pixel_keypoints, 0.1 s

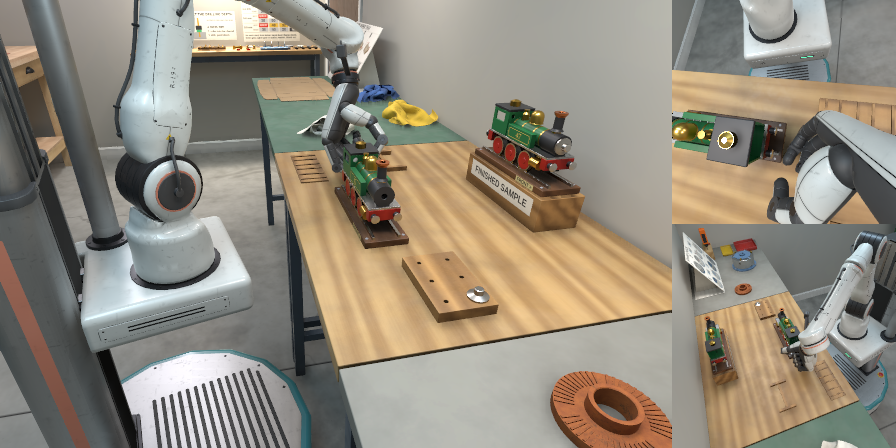R 83 -137 980, 66 75 -6, -71 65 27, 11, tips 24 43 154, 25 90 156, 9 61 105, -14 57 93, -30 55 84. Base. Camera 1260, 1 -88 -48

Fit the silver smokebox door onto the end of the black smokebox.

R518340500555391488548402488t500500500i500500500m500500500r500500500l500500500 B500500500
